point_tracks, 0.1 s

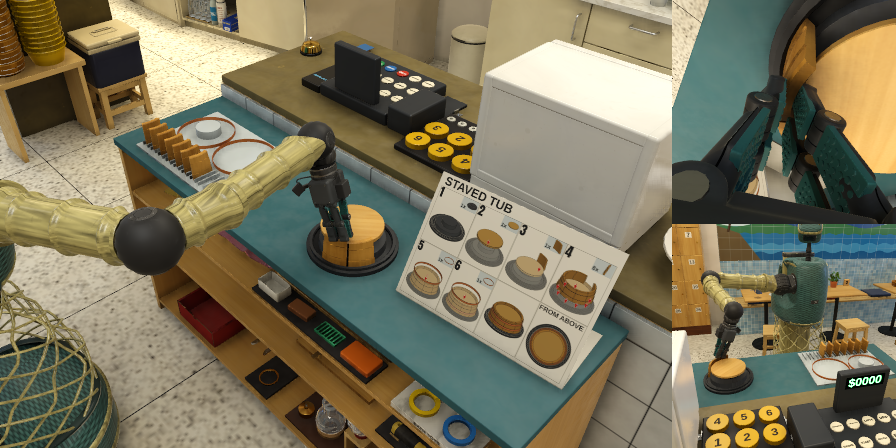R 9 20 1497, 23 89 38, 44 -45 78, 10. Camera 1052, 0 -78 -62
0: (326.8, 185.2, 1.452)
1: (336.1, 234.5, 1.486)
2: (341.6, 228.7, 1.509)

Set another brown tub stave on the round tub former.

0: (327.7, 186.5, 1.452)
1: (337.8, 234.7, 1.490)
2: (341.5, 230.8, 1.506)
